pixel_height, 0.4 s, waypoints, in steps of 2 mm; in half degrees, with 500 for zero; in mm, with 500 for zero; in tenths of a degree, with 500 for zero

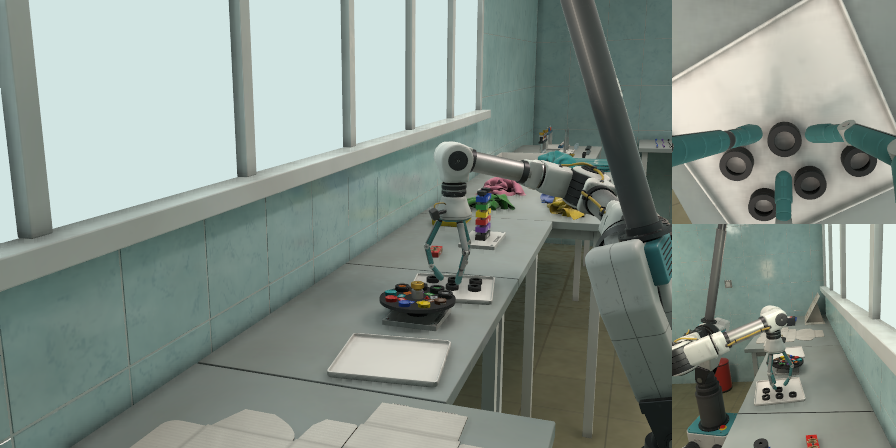R 277 505 1708, 0 100 0, -30 0 95, 42, tips 0 -28 199, 24 14 199, -24 13 199. Base. Camera 1361, 0 21 98, 100 2 0

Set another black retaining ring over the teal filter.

R451282420500500500501t500501500i499500500m501500500 B500500500
